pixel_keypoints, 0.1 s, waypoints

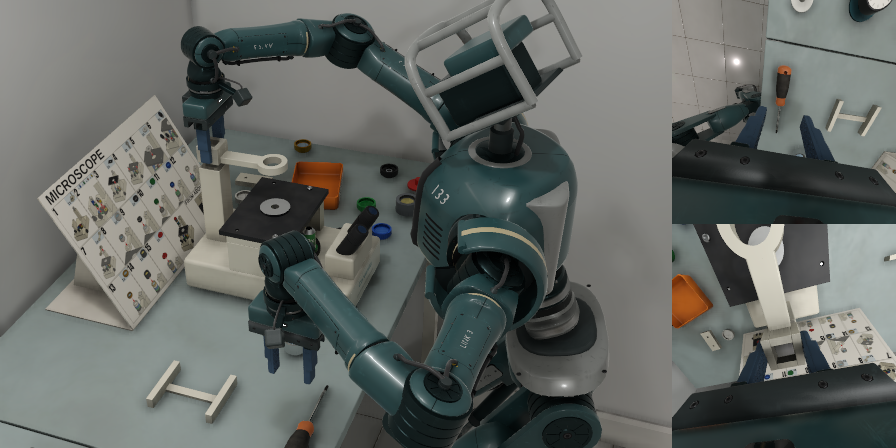R -233 -140 1794, 2 83 56, -34 53 -78, 44. L -67 217 1426, 1 82 57, -92 -22 33, 48. Base. Camera 1161, -1 -82 -56

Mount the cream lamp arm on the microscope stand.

R371306502383382500371401504 L452622500435705500475723500
